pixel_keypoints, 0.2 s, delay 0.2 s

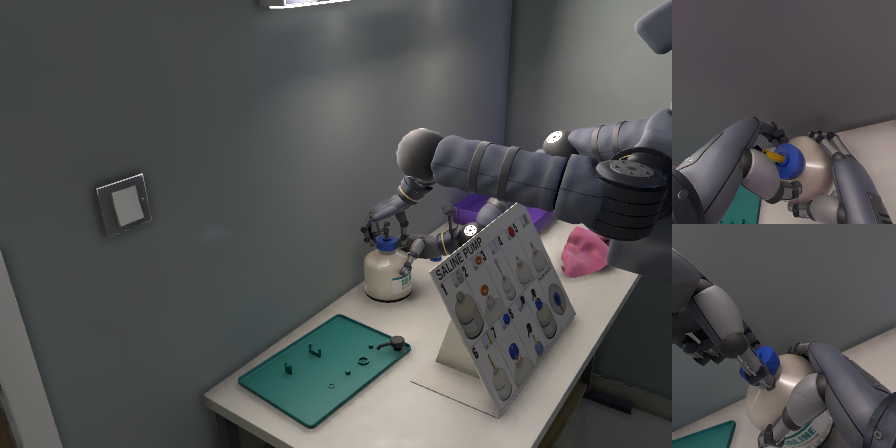R 134 96 1498, -80 56 -20, -44 -33 83, 96, tips 14 -19 120, 21 109 122, 4 109 123, -12 108 121, -28 104 102. L 129 43 1472, 6 92 39, 96 6 -29, 60, tips 15 -9 125, 23 -84 126, 6 -84 126, -10 -41 63, -22 -40 56. Base. Camera 775, -6 -92 -40

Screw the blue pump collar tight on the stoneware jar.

R587515501563568501540542501t497511503i499486504m500495501r500492502l500501500 L548458499563525500536523498t500494500i500505500m500507500r500501503l501501504 B500500500
